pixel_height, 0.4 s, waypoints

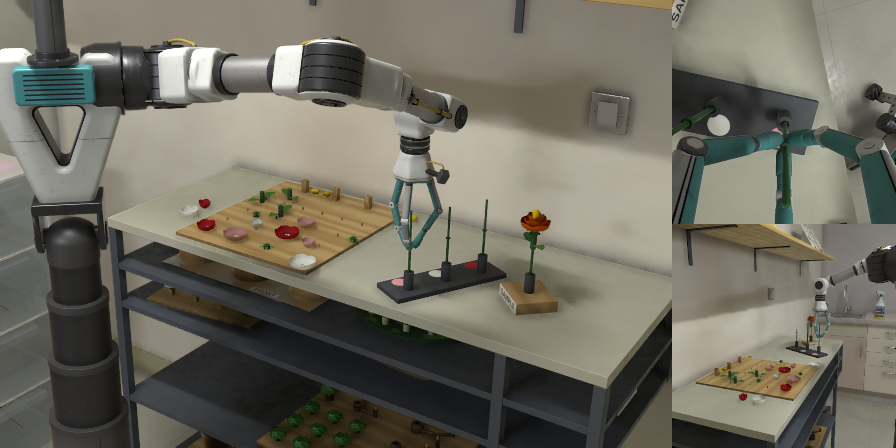R 164 809 1832, 0 100 0, -98 0 -18, 6, tips 0 -8 199, 8 5 199, -9 5 199. Base. Camera 927, 0 39 92, 100 -1 0

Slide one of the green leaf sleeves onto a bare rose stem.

R409246108500500500501t500500500i500500500m500501499 B500500500
